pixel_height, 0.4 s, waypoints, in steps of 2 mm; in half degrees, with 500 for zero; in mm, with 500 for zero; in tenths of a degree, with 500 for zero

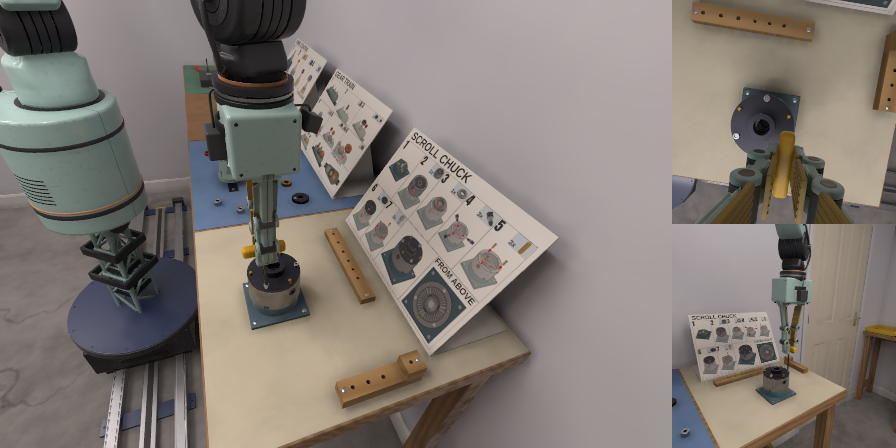R -82 368 389, 0 100 0, 37 0 -93, 14. Base. Camera 1419, 6 62 78, 100 -9 0

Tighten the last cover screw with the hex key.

R263246525500578501497 B500500500
